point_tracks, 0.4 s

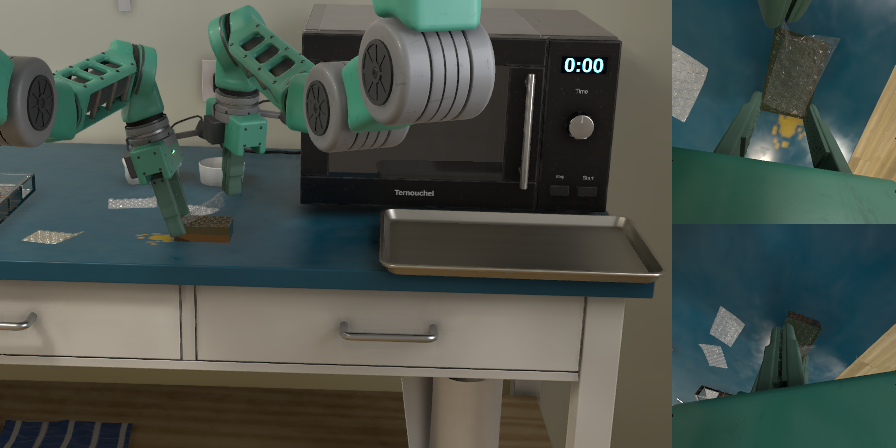R -158 -42 1683, -10 90 42, 50 41 -76, 1. L -231 5 1672, 27 92 28, -3 30 -95, 53. Camera 1425, 2 -95 -30
0: (234.7, 120.0, 1.632)
1: (226.9, 192.5, 1.691)
2: (232.9, 197.9, 1.675)
10: (155.0, 150.7, 1.639)
11: (176.5, 233.7, 1.638)
12: (184.3, 218.8, 1.707)

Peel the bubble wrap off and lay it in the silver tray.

0: (244.3, 101.6, 1.618)
1: (237.3, 174.6, 1.679)
2: (242.0, 180.0, 1.663)
10: (155.1, 151.0, 1.639)
11: (176.7, 233.5, 1.640)
12: (184.2, 219.5, 1.706)
